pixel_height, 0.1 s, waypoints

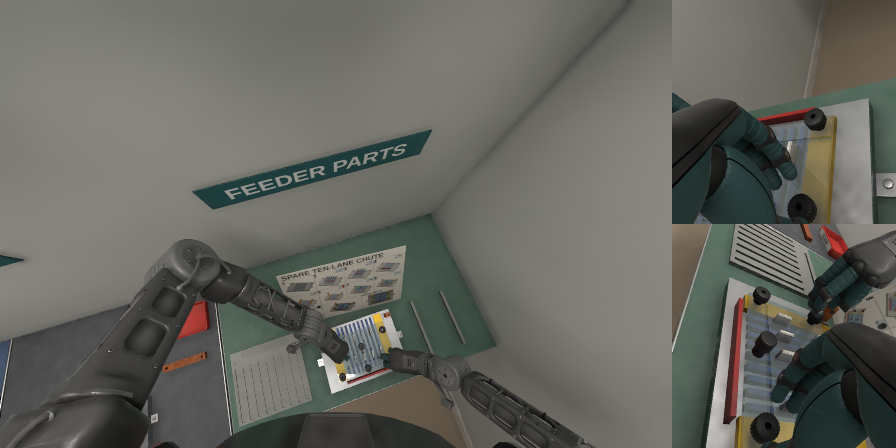R 203 913 -142, 0 100 0, -99 0 12, 32, tips 14 23 124, 24 71 125, 7 71 125, -10 40 66. L -7 911 -106, 0 100 0, -76 0 64, 32, tips 16 -23 124, 24 -70 125, 6 -70 125, -10 -40 66. Base. Head 0 69. Camera 992, 0 93 36, 100 0 0

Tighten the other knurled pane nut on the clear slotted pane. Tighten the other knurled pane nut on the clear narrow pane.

R406338112499477500501t500499499i500500500m500500500r500500500 L320348108500469500501t500500500i500500500m500500500r500500499 B500500500 E500499
